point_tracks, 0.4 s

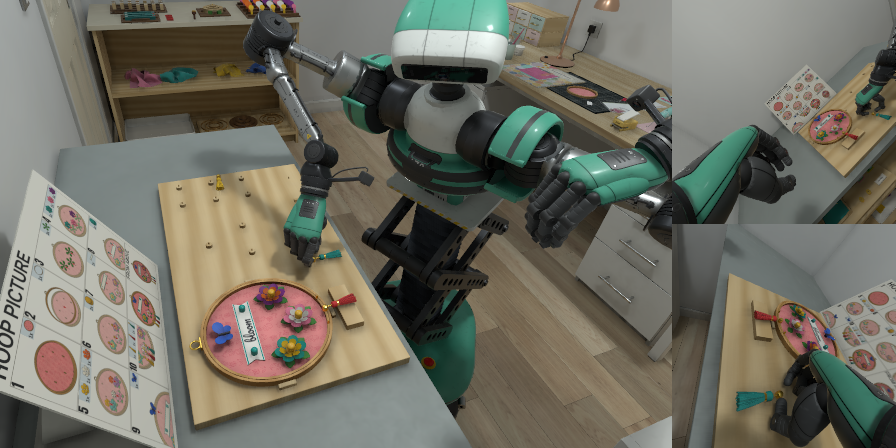R -52 74 973, -6 79 61, -24 58 -77, 9, tips 18 29 107, 18 64 108, 7 44 74, -10 40 66, -21 39 59. L 270 6 584, -31 76 56, 94 17 29, 12, tips 15 -33 125, 21 -60 125, 4 -60 126, -12 -61 122, -28 -63 109. Base. Camera 1504, 6 -79 -61
0: (312.3, 212.6, 0.899)
1: (312.7, 253.1, 0.984)
2: (308.8, 261.9, 0.961)
3: (0.018, 0.029, 0.107)
4: (0.018, 0.064, 0.108)
5: (0.007, 0.044, 0.074)
6: (-0.010, 0.040, 0.066)
7: (-0.021, 0.039, 0.059)
10: (604.9, 147.9, 0.516)
11: (554.5, 229.8, 0.589)
12: (534.5, 225.6, 0.580)
13: (0.015, -0.033, 0.125)
14: (0.021, -0.060, 0.125)
15: (0.004, -0.060, 0.126)
16: (-0.012, -0.061, 0.122)
17: (-0.028, -0.063, 0.109)
base: (0.000, 0.000, 0.000)

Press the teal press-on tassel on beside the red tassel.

0: (312.5, 216.0, 0.904)
1: (312.9, 256.1, 0.989)
2: (309.0, 265.0, 0.966)
7: (-0.022, 0.039, 0.059)
10: (605.0, 147.6, 0.517)
11: (554.6, 229.5, 0.589)
12: (534.6, 225.3, 0.580)
14: (0.021, -0.060, 0.126)
17: (-0.027, -0.063, 0.109)
